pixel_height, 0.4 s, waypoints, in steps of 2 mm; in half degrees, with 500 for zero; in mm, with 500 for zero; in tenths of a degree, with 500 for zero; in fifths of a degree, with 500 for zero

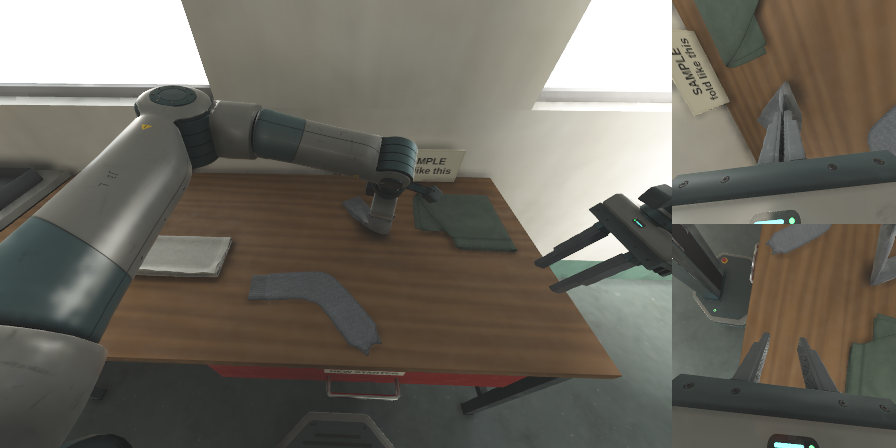R 426 427 269, -42 91 1, 4 0 100, 46. L 124 456 491, 11 86 49, -27 50 -82, 3. Base. Head 2 46. Camera 1447, 0 72 69, 100 0 0

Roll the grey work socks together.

R551273510 L374228471497508498497 B500500500 E501500
